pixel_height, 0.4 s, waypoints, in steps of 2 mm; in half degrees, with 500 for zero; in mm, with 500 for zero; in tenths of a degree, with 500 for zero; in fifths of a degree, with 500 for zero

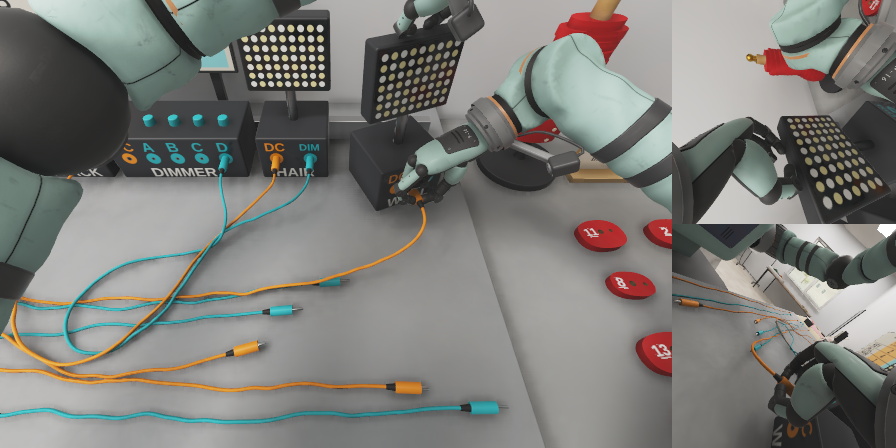R 104 326 286, -24 97 -7, -94 -26 -23, 0, tips 15 30 89, 16 47 91, 6 38 53. L 93 161 412, -36 82 45, -78 0 -62, 8, tips 14 -24 91, 15 -55 92, 6 -36 62. Base. Head 0 34. Camera 1202, 0 79 61, 100 0 0

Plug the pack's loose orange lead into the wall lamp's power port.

R408211420501487501499t503518489i504482487m500500500 L413035518499501499501t500500500i500500500m500500500 B500499500 E499499
